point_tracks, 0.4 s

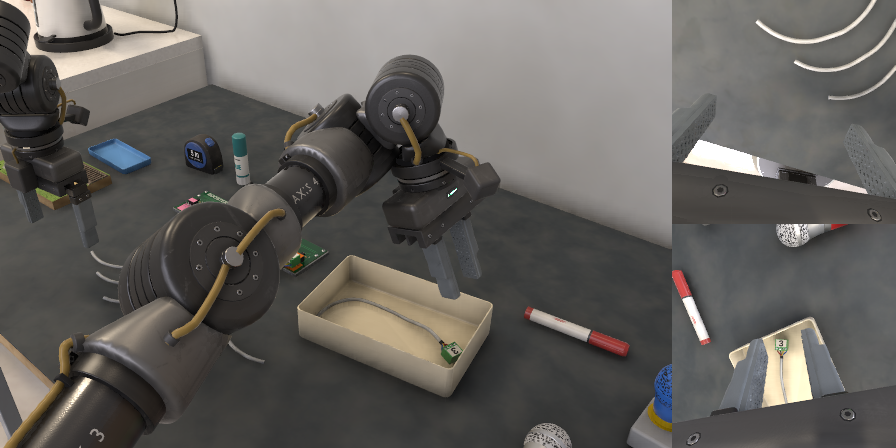R 135 58 731, 32 86 39, -68 50 -54, 30. L -388 1 945, 2 84 55, 84 29 -46, 110. Camera 619, -2 -84 -55
0: (429.1, 178.4, 0.684)
1: (471.8, 263.8, 0.745)
2: (444.9, 288.8, 0.718)
10: (38.2, 147.2, 0.879)
11: (91.0, 237.4, 0.915)
12: (31.2, 210.9, 0.975)

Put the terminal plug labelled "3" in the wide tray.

0: (430.3, 178.1, 0.680)
1: (473.1, 264.6, 0.739)
2: (446.0, 289.5, 0.712)
10: (38.6, 147.3, 0.879)
11: (91.4, 237.4, 0.915)
12: (31.5, 210.8, 0.975)
